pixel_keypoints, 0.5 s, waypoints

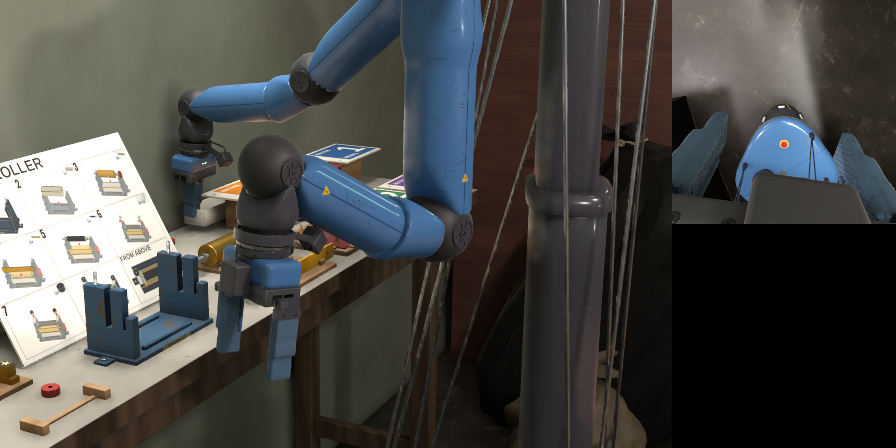R -303 -29 2243, -9 94 32, 47 -24 85, 2. L -98 154 1251, -11 98 19, -62 -21 76, 94. Camera 624, 0 -96 -27

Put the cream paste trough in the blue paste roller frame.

R327407444322495446327492444 L426546499
